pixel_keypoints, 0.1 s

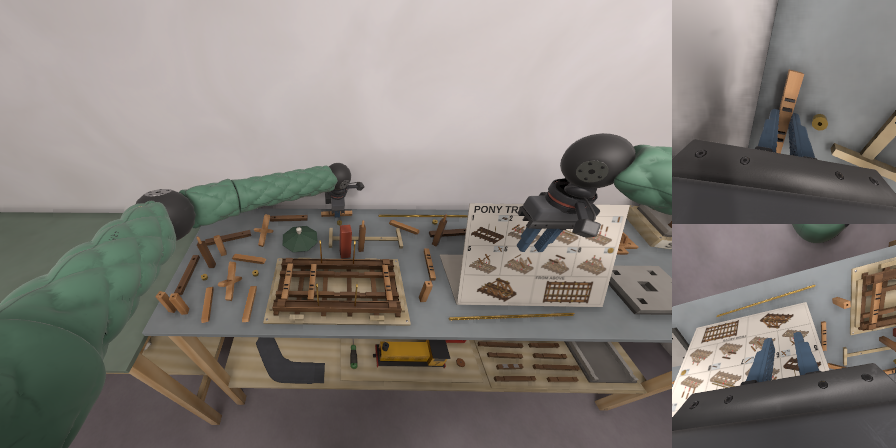R 430 47 581, 1 72 69, -100 -1 2, 28. L 4 -47 1050, -1 53 85, 5 85 -53, 15. Base. Head 1 43. Camera 1593, 0 -73 -69

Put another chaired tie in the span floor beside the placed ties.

R703454537688515533666516536 L501447469500479475500474468 B500500500 E499500
